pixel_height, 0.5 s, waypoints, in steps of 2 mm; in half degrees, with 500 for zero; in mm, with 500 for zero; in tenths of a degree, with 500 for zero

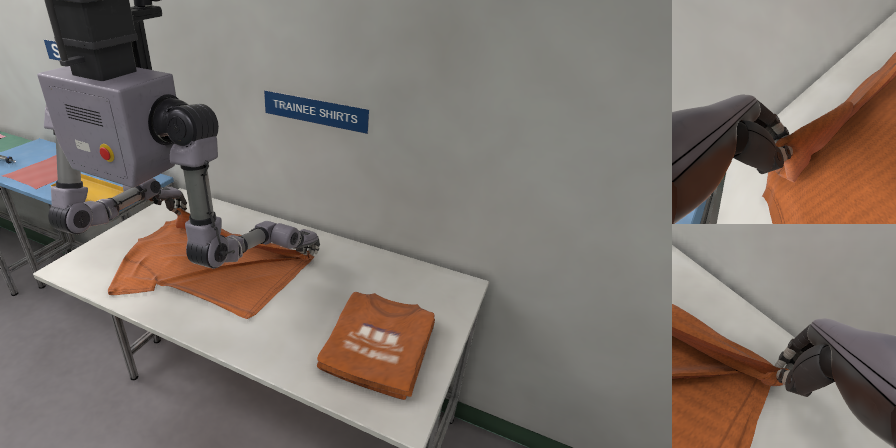R -95 1046 1460, 11 97 22, 45 -24 86, 0, tips 14 45 122, 21 57 125, 5 59 125, -11 52 122, -29 53 109. L -600 983 1630, 13 98 18, -58 22 -79, 0, tips 15 -44 122, 22 -59 125, 5 -58 125, -11 -53 122, -30 -55 109. Base. Camera 1900, 1 53 85, 100 -2 0

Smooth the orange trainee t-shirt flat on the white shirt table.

R303255422503500499500t505521489i499484494m500492496r500500500l500500500 L174225435t503478489i499515494m500507496r500500500l500500500 B500500500
